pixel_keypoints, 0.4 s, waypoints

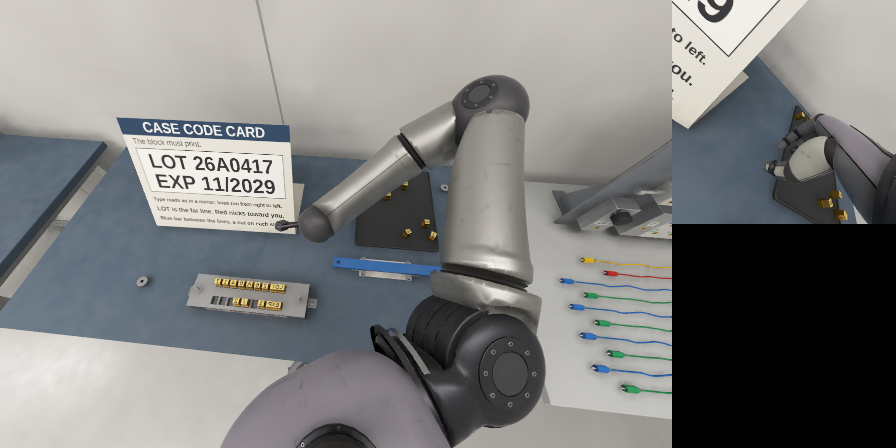R -18 -5 645, 1 47 88, 26 -86 45, 10, tips 12 23 105, 12 56 105, 5 36 62, -9 34 56. Base. Head -25 59. Camera 641, 0 -51 -86

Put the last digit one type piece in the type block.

R564443539553492527557476532t500500500i500500500m500500500r501500500 B500500500
